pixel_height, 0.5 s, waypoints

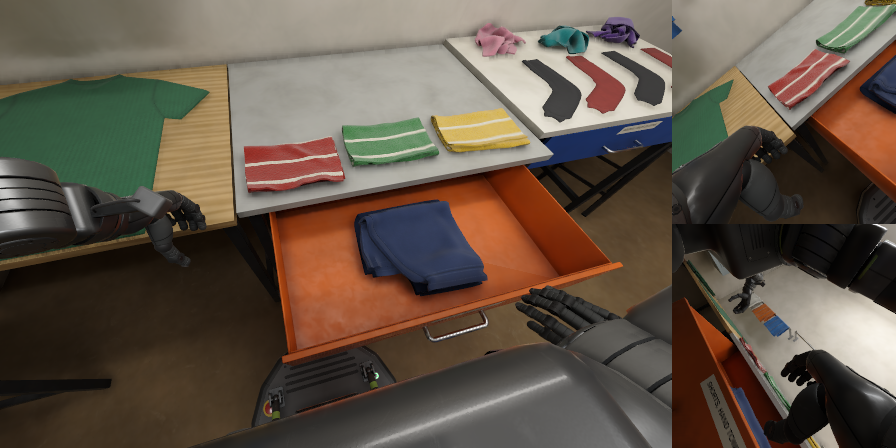R 349 432 84, -43 60 68, -60 -75 27, 65, tips 15 7 125, 21 87 125, 4 87 125, -12 88 122, -27 87 110. L -242 387 200, 13 98 -14, 5 -14 -99, 61, tips 15 -9 124, 21 -85 125, 4 -85 125, -12 -85 121, -28 -87 109. Base. Head -14 52. Camera 651, 2 85 53, 100 -3 0

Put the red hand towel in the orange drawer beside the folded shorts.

R474216234528542490499t500500499i500500500m500500500r500500500l499503499 L190240264500500500499t500500500m500500500l500500500 B500500500
